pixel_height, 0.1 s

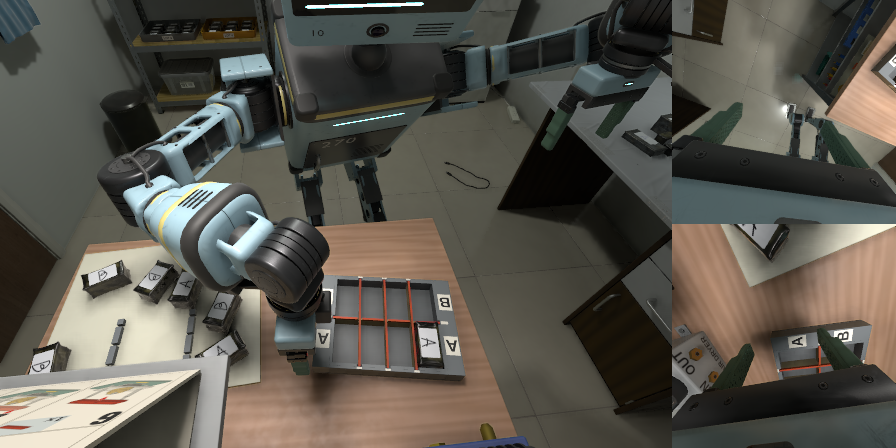R -53 506 206, 0 100 0, -3 0 100, 89. L 431 347 507, 0 100 0, -96 0 -29, 110. Base. Camera 595, 0 76 65, 100 0 0

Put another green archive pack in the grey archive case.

R289335090500518500500 L577135248 B500500500
